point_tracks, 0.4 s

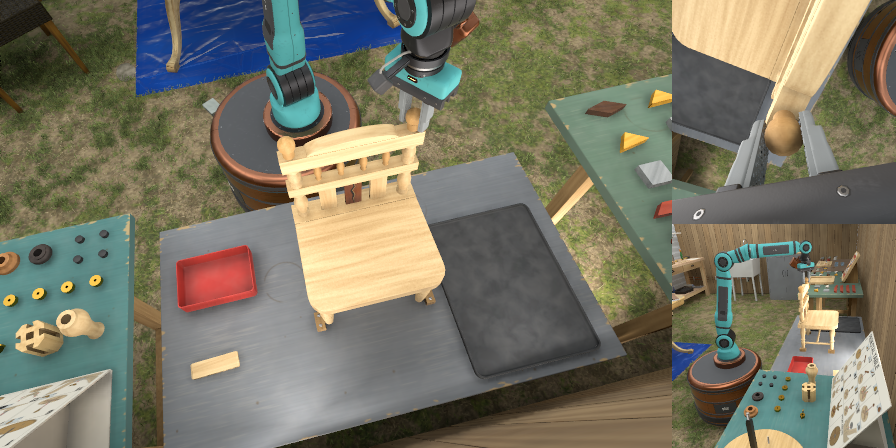R 138 -185 697, 6 47 88, -76 -56 35, 29. Base. Camera 970, -6 -46 -88
0: (422.0, 61.8, 0.591)
1: (424.7, 124.5, 0.688)
2: (401.8, 111.6, 0.705)
base: (0.000, 0.000, 0.000)

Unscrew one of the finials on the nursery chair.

0: (422.3, 62.1, 0.591)
1: (418.6, 116.8, 0.698)
2: (407.9, 119.4, 0.697)
